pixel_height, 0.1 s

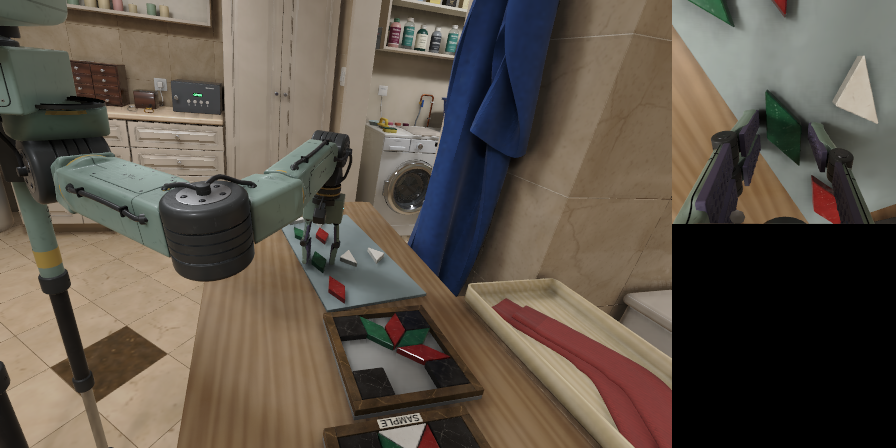R 1 388 696, 0 100 0, 99 0 -11, 47. Base. Camera 422, 4 40 91, 99 -10 0

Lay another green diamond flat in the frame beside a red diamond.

R319253034500500500480
